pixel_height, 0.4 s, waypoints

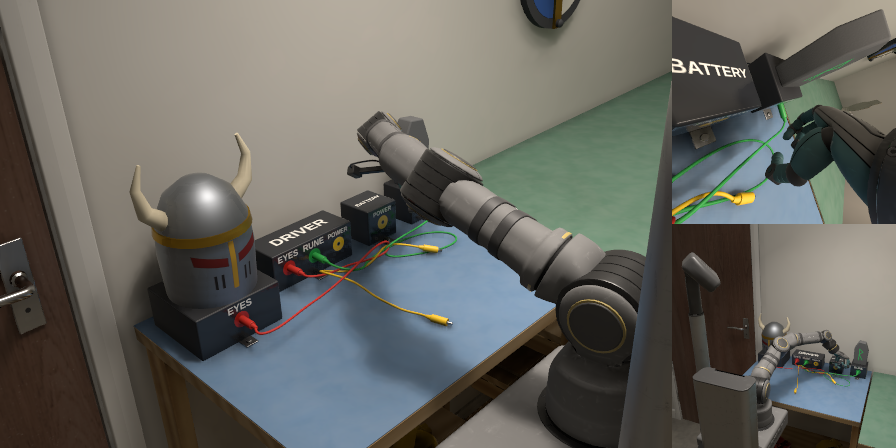R 127 585 1243, 23 97 -11, 44 0 90, 13, tips 14 21 91, 14 57 92, 5 36 62. Base. Camera 655, -3 44 90, 100 7 0

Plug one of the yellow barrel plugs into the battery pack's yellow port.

R413229045486480465499t500500500i500500500m500501500
